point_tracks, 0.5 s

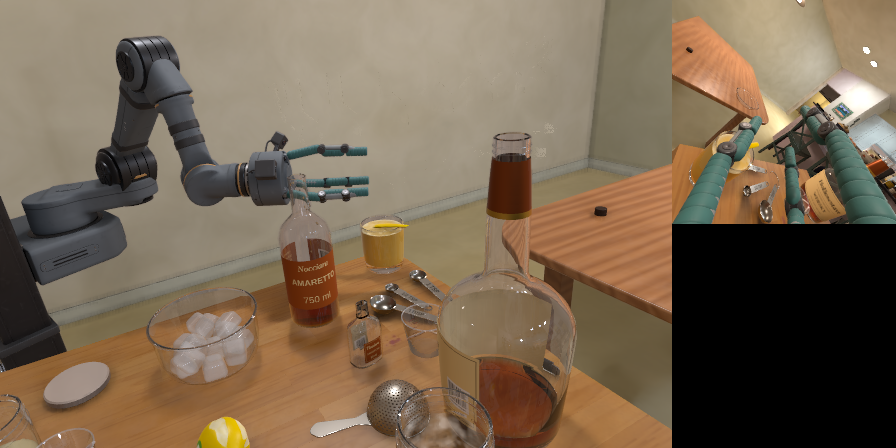R 46 -90 836, 99 -3 -10, -7 -93 -36, 70. Base. Camera 1364, -10 -92 -38
0: (295.5, 176.6, 0.848)
1: (361.4, 197.1, 0.852)
2: (359.2, 149.5, 0.820)
base: (0.000, 0.000, 0.000)

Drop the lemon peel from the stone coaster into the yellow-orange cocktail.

0: (287.1, 161.1, 0.830)
1: (354.4, 182.1, 0.835)
2: (351.8, 132.8, 0.803)
